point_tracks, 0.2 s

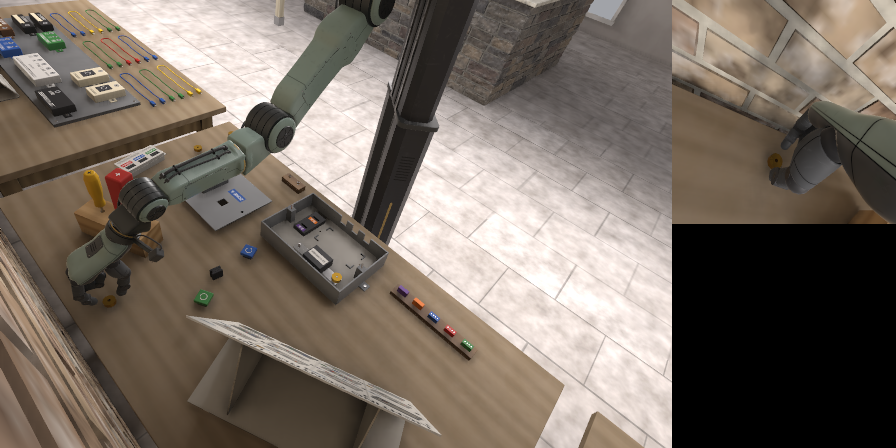R -508 156 856, -17 68 71, -84 28 -47, 22, tips 19 28 149, 20 84 150, 8 53 89, -13 48 80. Base. Camera 835, 17 -69 -71
0: (89.9, 260.5, 0.770)
1: (115.6, 290.2, 0.865)
2: (94.6, 297.1, 0.846)
3: (0.019, 0.028, 0.149)
4: (0.020, 0.084, 0.150)
5: (0.008, 0.053, 0.089)
6: (-0.013, 0.048, 0.080)
base: (0.000, 0.000, 0.000)

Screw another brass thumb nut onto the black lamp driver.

0: (92.0, 263.8, 0.779)
1: (117.0, 293.0, 0.875)
2: (96.3, 299.8, 0.855)
4: (0.020, 0.085, 0.150)
5: (0.008, 0.052, 0.090)
